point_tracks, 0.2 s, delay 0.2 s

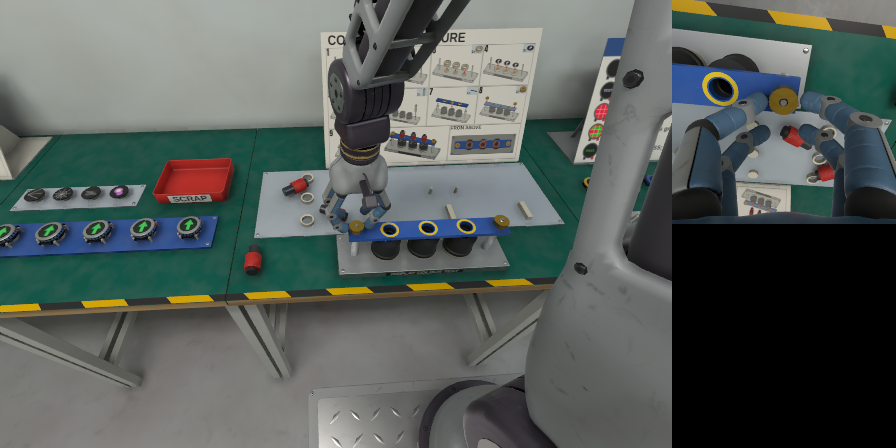R 35 -13 575, 0 63 78, -98 14 -12, 30, tips 19 -23 147, 18 23 146, -18 23 146, -18 -23 146. Base. Head -4 51. Camera 546, 0 -63 -78
0: (357.4, 167.5, 0.482)
1: (366.4, 214.4, 0.578)
2: (340.7, 218.1, 0.572)
3: (0.019, -0.023, 0.147)
4: (0.018, 0.023, 0.146)
5: (-0.018, 0.023, 0.146)
6: (-0.018, -0.023, 0.146)
base: (0.000, 0.000, 0.000)
head: (-0.066, 0.887)

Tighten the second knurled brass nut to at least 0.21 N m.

0: (349.9, 171.7, 0.476)
1: (352.4, 211.2, 0.584)
2: (342.1, 229.9, 0.555)
4: (0.018, 0.024, 0.146)
